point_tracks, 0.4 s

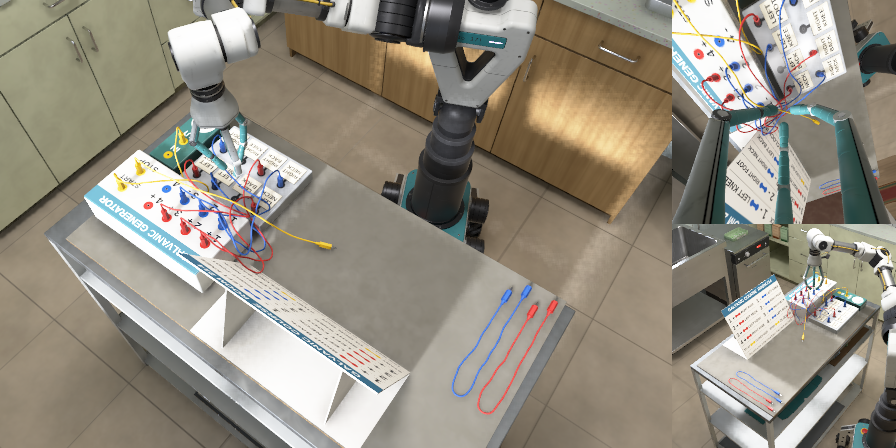R -208 -118 1176, 6 55 84, 100 0 -7, 22, tips 0 -17 200, 15 9 200, -16 9 199. Base. Camera 1157, 1 -55 -84
0: (218.3, 123.2, 1.076)
1: (221.2, 164.4, 1.178)
2: (242.0, 164.3, 1.175)
3: (0.000, -0.017, 0.200)
4: (0.015, 0.009, 0.200)
5: (-0.016, 0.009, 0.199)
base: (0.000, 0.000, 0.000)

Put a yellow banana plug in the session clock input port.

0: (271.5, 144.7, 1.056)
1: (273.2, 181.5, 1.163)
2: (293.9, 182.9, 1.156)
5: (-0.015, 0.009, 0.200)
